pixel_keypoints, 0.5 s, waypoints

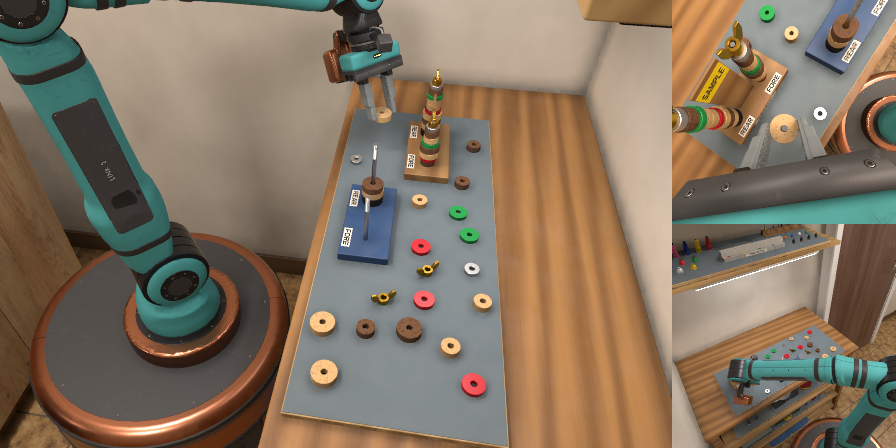R 89 -223 1086, 24 88 40, -82 41 -40, 37. Camera 712, 0 -71 -71

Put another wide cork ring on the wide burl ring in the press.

R542232315554348306526347327
